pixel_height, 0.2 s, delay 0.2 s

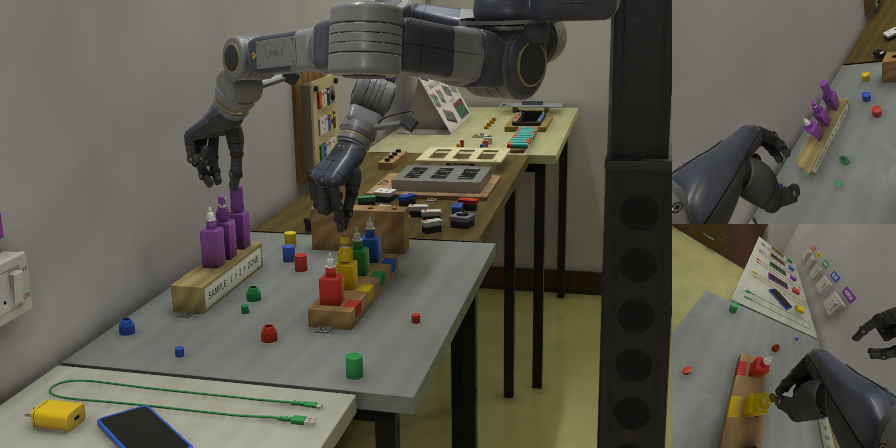R -8 428 1595, 0 100 0, -66 0 -75, 0, tips 13 40 124, 18 52 126, 7 43 71, -10 40 63, -22 40 57. L -201 335 1554, 0 100 1, 69 0 -72, 39, tips 15 -20 125, 24 -74 125, 6 -74 125, -10 -40 66, -22 -39 60. Base. Camera 576, -1 26 97, 100 4 0

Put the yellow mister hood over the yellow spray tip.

R335207168500501500520t501480500i498522501m500500503r500500503l500500501 L222179241500500500499t500500500i500500500m500501500r500500500l500500499 B500500500
